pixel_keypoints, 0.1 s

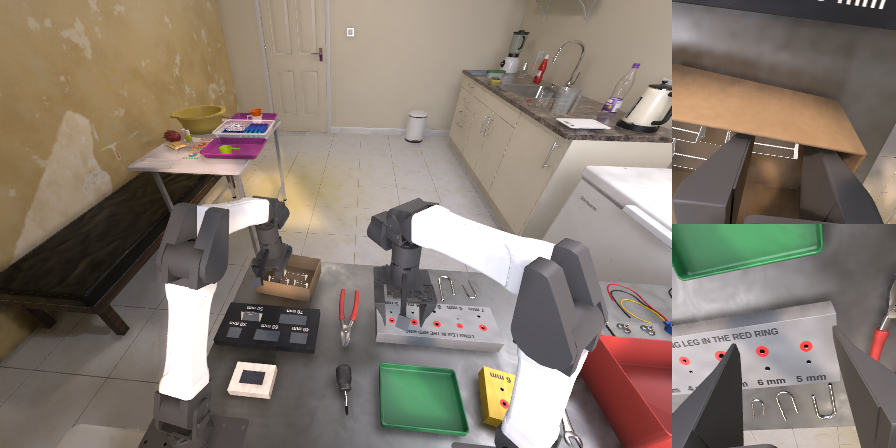R 148 215 596, 7 82 56, -99 1 11, 75. L -193 179 796, 0 79 61, -98 -11 14, 38. Camera 658, 0 -79 -62

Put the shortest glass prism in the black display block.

R570587500587644500544642500 L428545500427588500441591502
